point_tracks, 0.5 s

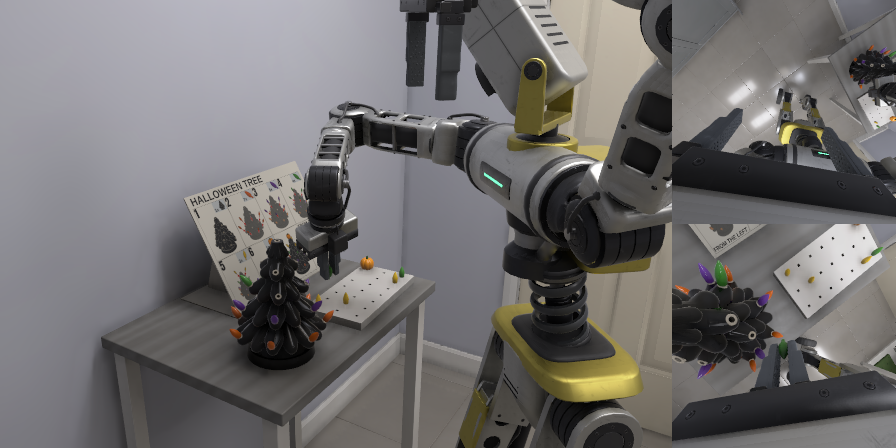R -13 91 1196, 4 78 63, 81 -39 44, 12. L 104 -158 677, 0 94 33, -14 -33 93, 110. Base. Camera 669, 0 -94 -34
0: (325.7, 221.6, 1.121)
1: (321.7, 272.6, 1.189)
2: (335.1, 265.7, 1.203)
10: (433.9, -36.3, 0.636)
11: (413.1, 74.7, 0.737)
12: (446.5, 88.0, 0.616)
base: (0.000, 0.000, 0.000)

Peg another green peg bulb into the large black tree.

0: (279.5, 233.1, 1.030)
1: (280.8, 279.5, 1.114)
2: (290.6, 274.8, 1.120)
10: (434.2, -36.3, 0.636)
11: (413.4, 74.7, 0.737)
12: (446.8, 88.0, 0.616)
